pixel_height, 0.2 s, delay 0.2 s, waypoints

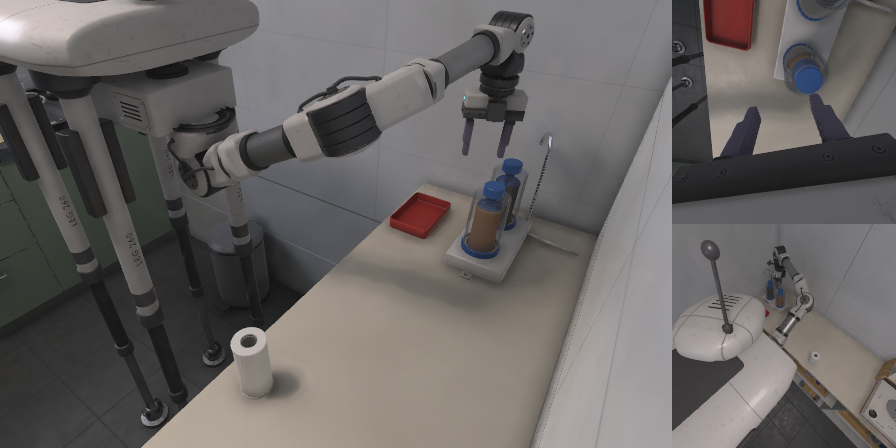R 304 370 788, 0 100 0, 99 0 -17, 59. Base. Camera 658, 0 58 82, 100 0 0

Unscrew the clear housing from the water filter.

R499158272500526500500 B500500500
